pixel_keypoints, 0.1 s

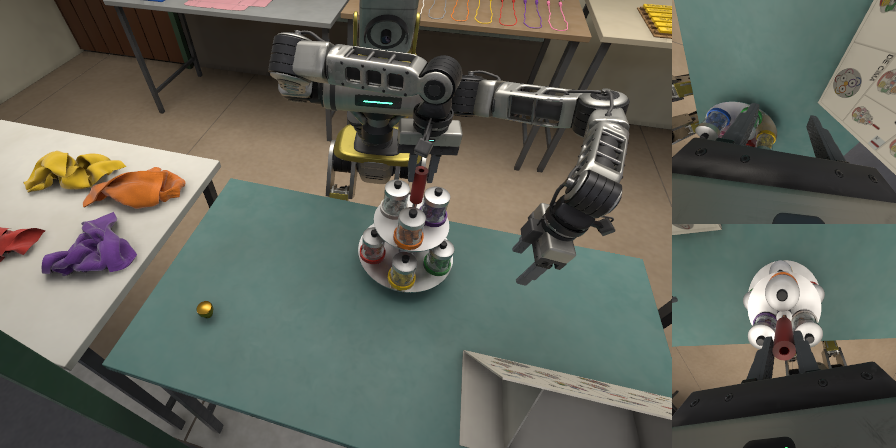R 175 -100 770, 2 65 76, -99 -6 8, 27. L 375 79 753, -15 61 78, -21 75 -63, 68. Base. Camera 832, -2 -65 -76

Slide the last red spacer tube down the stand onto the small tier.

R590372532591442529571440528 L720504500 B500500500
